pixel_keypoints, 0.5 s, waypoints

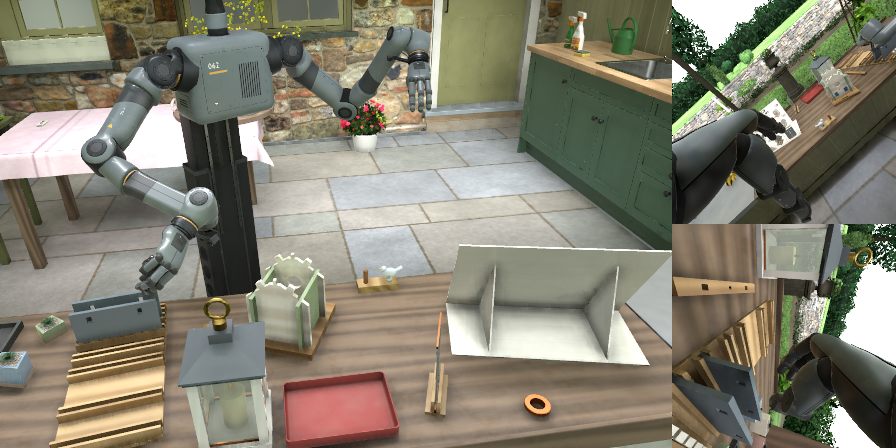R -437 133 1182, -77 63 7, 28 43 -86, 30, tips 17 23 124, 26 70 125, 6 70 124, -13 40 66. L 241 -361 1582, 3 96 27, 4 -27 96, 96, tips 17 13 122, 29 -106 123, 6 -107 125, -18 -107 121. Base. Camera 1640, -3 -88 -47

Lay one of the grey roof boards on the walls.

R356580533317620530317635536t500500500i500500500r500500499 L577262500t500500500 B500500500
